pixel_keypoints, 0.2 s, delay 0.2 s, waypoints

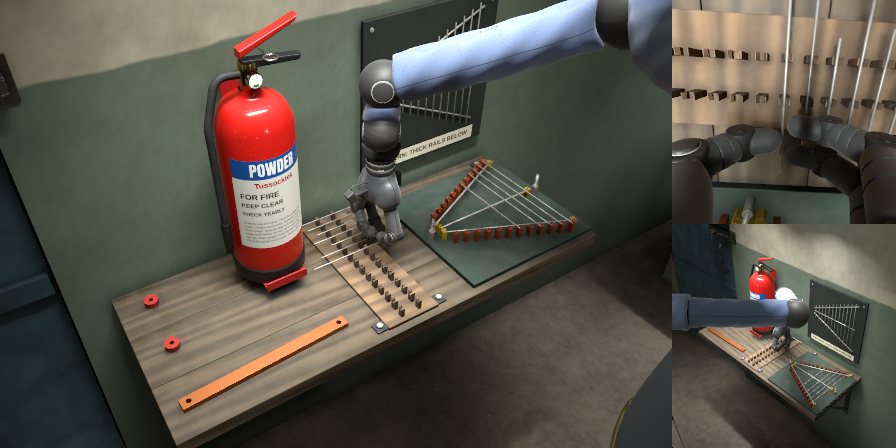R 92 28 1362, 2 78 63, -51 -53 67, 4, tips 0 -14 159, 15 12 160, -15 13 160. Base. Camera 925, -2 -77 -63

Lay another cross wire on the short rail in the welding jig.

R542459505545530503537519506t500500500i500500500m500500500 B500500500
